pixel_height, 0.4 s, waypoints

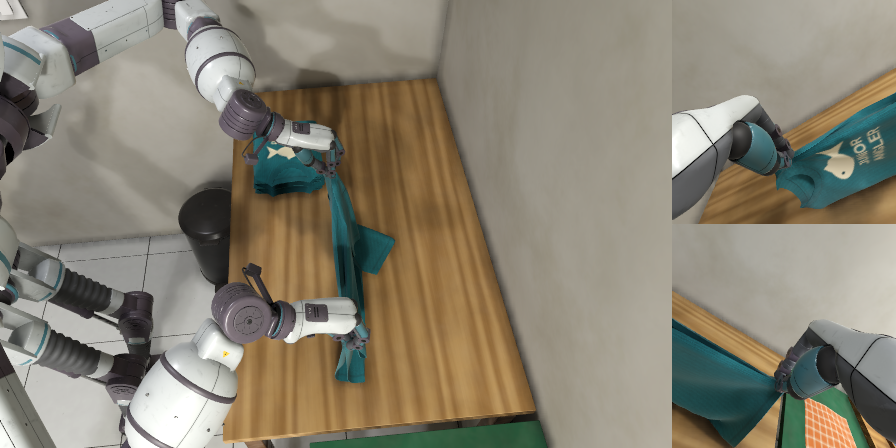R -5 955 417, 29 96 2, 95 -29 7, 0, tips 23 50 154, 31 66 156, 4 59 153. L -44 955 841, 30 95 2, -95 30 -9, 0, tips 20 -51 153, 30 -60 154, 3 -60 154. Base. Camera 1181, -2 81 58, 100 3 0

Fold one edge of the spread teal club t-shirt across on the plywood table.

R330344191500500494500t504541480i497469485m502491495 L315180190501500495501t507462481i497524488m503512494 B500500500
